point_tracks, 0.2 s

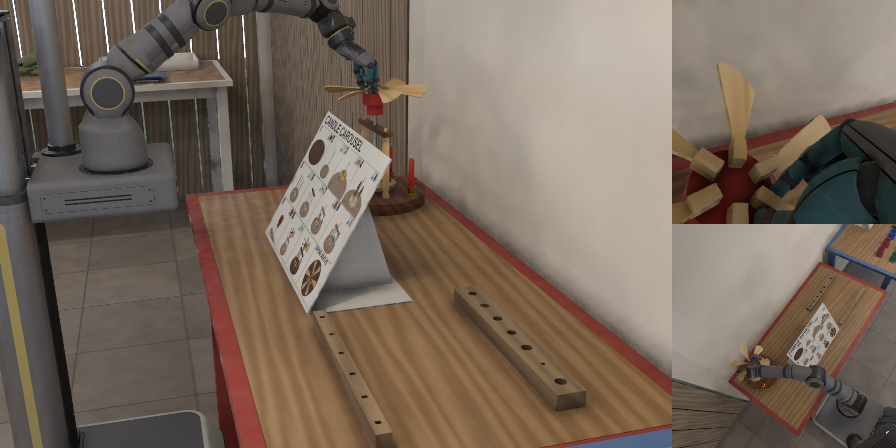R 73 -317 1815, 12 84 53, 71 30 -64, 4, tips 13 28 104, 13 52 104, 5 38 53. Base. Camera 594, -2 -94 -34
0: (360.7, 38.5, 1.751)
1: (362.5, 86.8, 1.823)
2: (369.9, 88.8, 1.808)
3: (0.013, 0.028, 0.104)
4: (0.013, 0.052, 0.104)
5: (0.005, 0.038, 0.053)
base: (0.000, 0.000, 0.000)

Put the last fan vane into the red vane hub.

0: (360.7, 38.3, 1.751)
1: (361.9, 86.5, 1.824)
2: (370.6, 88.8, 1.806)
3: (0.013, 0.024, 0.104)
4: (0.013, 0.054, 0.104)
5: (0.005, 0.038, 0.057)
